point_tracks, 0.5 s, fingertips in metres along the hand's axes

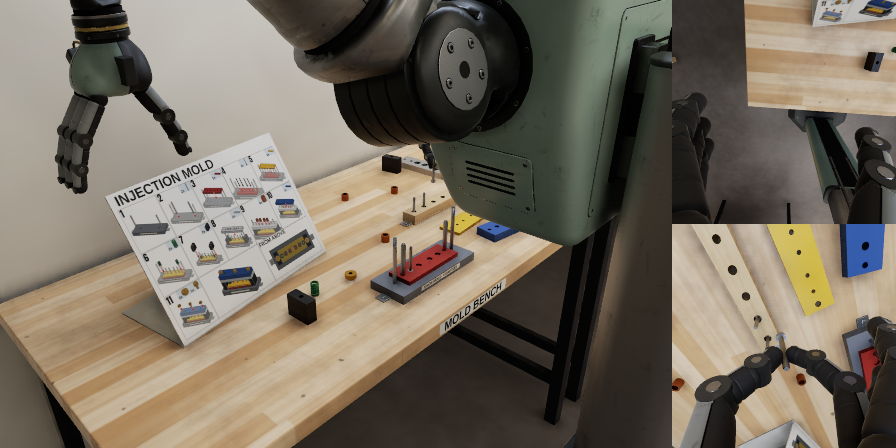R 239 -149 1394, 8 92 38, 44 31 -84, 1, tips 0 -10 144, 23 78 144, 0 9 146, -23 89 140. L -262 -82 727, 4 89 45, 72 -33 61, 126, tips 0 76 145, 23 -74 147, 0 -74 147, -23 -74 147. Base. Camera 655, -4 -89 -45
0: (432.6, 112.7, 1.348)
1: (430.7, 160.8, 1.403)
2: (435.8, 162.7, 1.385)
3 thumb: (0.000, -0.010, 0.144)
4 index: (0.023, 0.078, 0.144)
5 middle: (0.000, 0.009, 0.146)
6 ring: (-0.023, 0.089, 0.140)
10: (108.2, 61.5, 0.673)
11: (179.7, 143.6, 0.771)
12: (70.9, 174.3, 0.682)
13 thumb: (0.000, 0.076, 0.145)
14 index: (0.023, -0.074, 0.147)
15 middle: (0.000, -0.074, 0.147)
16 ring: (-0.023, -0.074, 0.147)
base: (0.000, 0.000, 0.000)

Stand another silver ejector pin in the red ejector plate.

0: (427.8, 123.1, 1.240)
1: (426.2, 175.1, 1.293)
2: (431.3, 177.2, 1.276)
3 thumb: (0.000, -0.003, 0.141)
5 middle: (0.000, -0.002, 0.141)
6 ring: (-0.023, 0.090, 0.139)
10: (107.8, 61.8, 0.673)
11: (179.4, 143.8, 0.771)
12: (70.6, 174.6, 0.683)
